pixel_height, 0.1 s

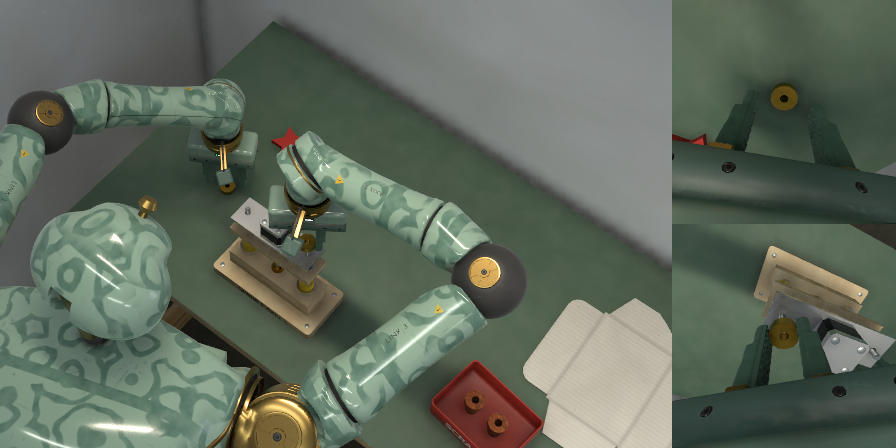R 14 1359 758, 0 100 0, -100 0 3, 25. L -128 1537 983, 0 100 1, -99 0 13, 48. Base. Camera 1578, 4 86 50, 100 -4 0

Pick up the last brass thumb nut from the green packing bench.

R307241215500500500475 L227182025501500501496 B500500500
